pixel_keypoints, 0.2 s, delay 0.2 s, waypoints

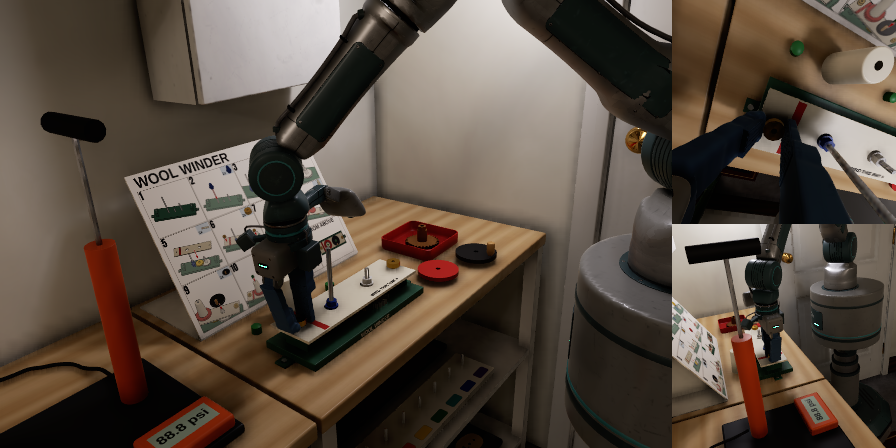R -52 142 876, 12 88 46, 57 -44 69, 24. Base. Camera 517, -6 -93 -37

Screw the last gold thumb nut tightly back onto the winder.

R453534504459640509477637471 B501500500
